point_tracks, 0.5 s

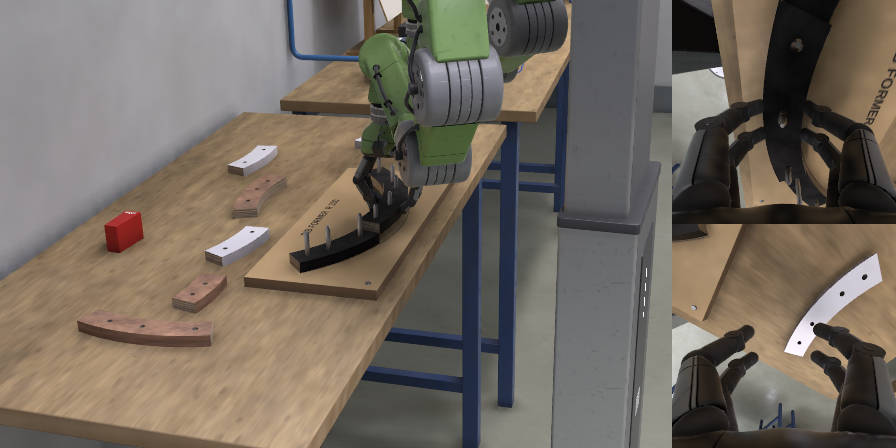R 178 -242 2177, 5 93 37, -32 -34 89, 65, tips 18 -40 146, 18 41 146, -18 41 147, -18 -40 146. L 96 -39 1851, 5 93 37, -96 -6 28, 38, tips 19 26 146, 18 -28 146, -18 -27 146, -18 26 146. Base. Camera 710, -5 -93 -37
0: (420.0, 48.4, 2.132)
1: (429.3, 110.8, 2.139)
2: (413.1, 101.0, 2.214)
3: (0.018, -0.040, 0.146)
4: (0.018, 0.041, 0.146)
5: (-0.018, 0.041, 0.147)
6: (-0.018, -0.040, 0.146)
10: (387.7, 135.4, 1.806)
11: (373.8, 199.8, 1.859)
12: (405.7, 201.7, 1.843)
13: (0.019, 0.026, 0.146)
14: (0.018, -0.028, 0.146)
15: (-0.018, -0.027, 0.146)
16: (-0.018, 0.026, 0.146)
base: (0.000, 0.000, 0.000)

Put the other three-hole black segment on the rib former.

0: (420.2, 48.3, 2.132)
1: (429.5, 110.8, 2.139)
2: (413.2, 100.9, 2.214)
3: (0.018, -0.041, 0.146)
6: (-0.018, -0.041, 0.146)
10: (388.2, 145.5, 1.813)
11: (378.3, 209.6, 1.865)
12: (401.9, 211.1, 1.853)
13: (0.019, 0.000, 0.135)
14: (0.018, 0.010, 0.129)
15: (-0.018, 0.010, 0.129)
16: (-0.018, -0.010, 0.129)
